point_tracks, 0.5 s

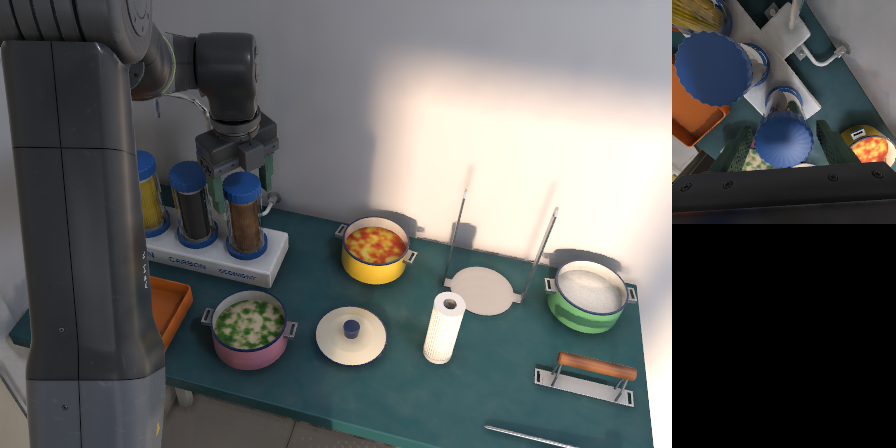R -144 -48 955, -3 71 70, 77 -43 47, 75. Camera 1602, 4 -71 -70
0: (235.4, 128.5, 0.870)
1: (215.2, 205.0, 0.932)
2: (266.8, 179.9, 0.977)

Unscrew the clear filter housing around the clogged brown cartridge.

0: (235.3, 130.4, 0.873)
1: (222.7, 202.9, 0.941)
2: (259.6, 184.9, 0.973)
